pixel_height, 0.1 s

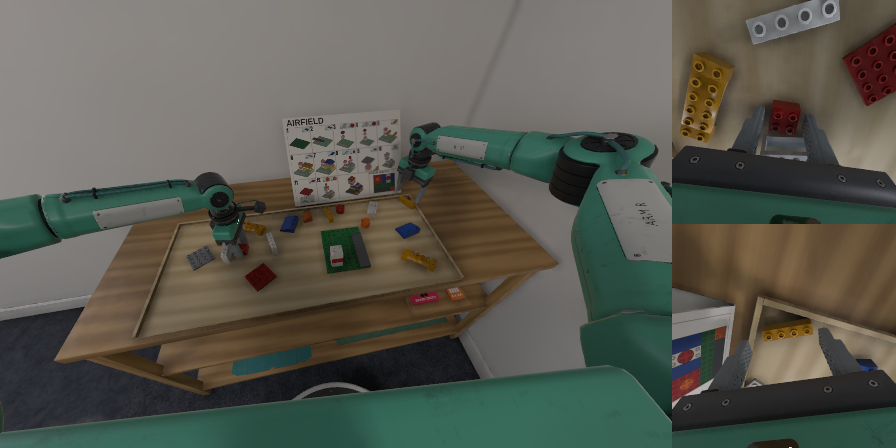R 262 510 635, -1 100 0, 61 0 -79, 77. L -286 537 414, 0 100 -1, 3 -1 -100, 44. Base. Camera 568, 0 73 69, 100 0 0

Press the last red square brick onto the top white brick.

R408192058500500500500 L241246026500500500500 B500500500
